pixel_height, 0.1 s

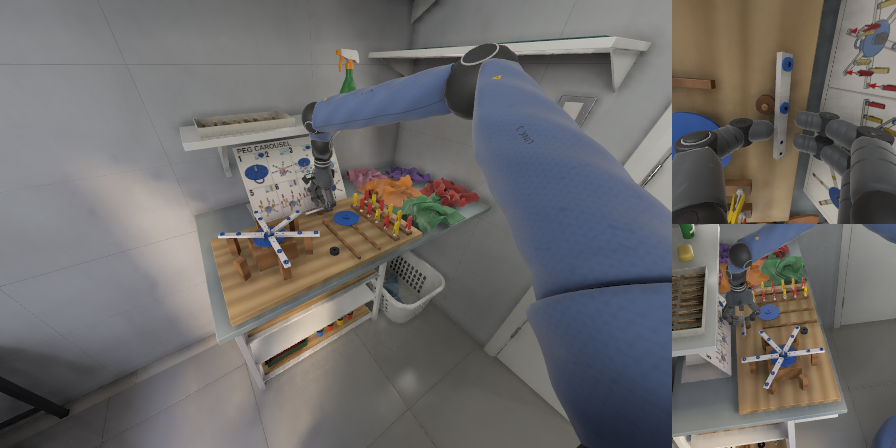R -55 478 802, -3 100 6, -54 -7 84, 23, tips 0 -23 159, 15 22 160, -15 22 160. Base. Head -10 35. Camera 514, 0 58 82, 100 0 0

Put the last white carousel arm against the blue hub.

R322206031500500500501t500500500i500500500m500500500 B500500500 E501500
